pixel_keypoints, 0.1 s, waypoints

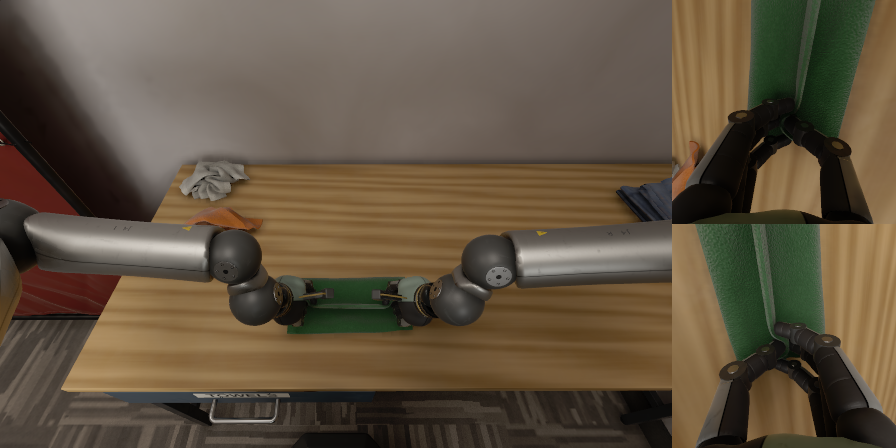R 135 175 669, -20 26 94, 4 -96 28, 0, tips 0 -7 144, 23 -2 145, 0 10 149, -23 -8 142. L -74 172 669, 19 25 95, 5 96 -27, 1, tips 0 9 144, 23 2 145, 0 -9 149, -23 4 143. Base. Head 0 49. Camera 1443, 0 -66 -75

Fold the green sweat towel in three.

R585616494560624495560611495t500496497i500511501m500503497r500519504 L446614495465621497465610494t500503498i500489501m500496498r500484503 B500500500 E500501
